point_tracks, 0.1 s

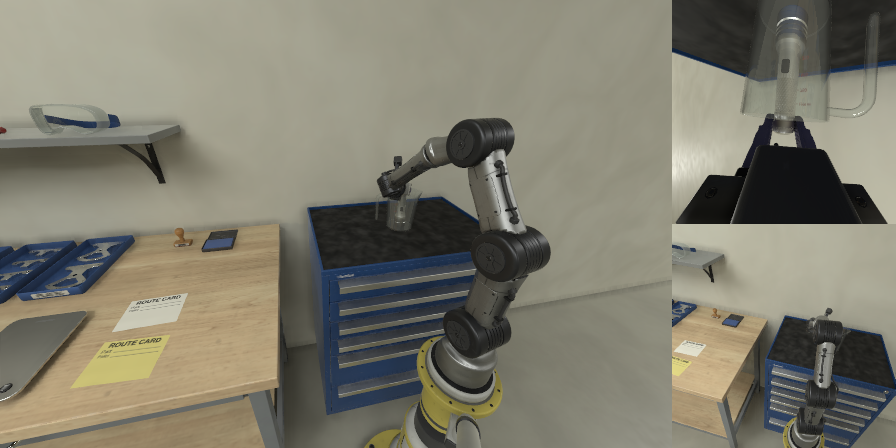R 251 -128 899, 43 -8 90, -89 -21 40, 29. Camera 534, 0 -88 -48
0: (396.2, 186.6, 0.791)
1: (409.3, 189.4, 0.889)
2: (396.1, 187.4, 0.909)

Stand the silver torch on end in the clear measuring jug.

0: (396.2, 186.7, 0.791)
1: (412.0, 189.8, 0.885)
2: (393.6, 187.0, 0.912)
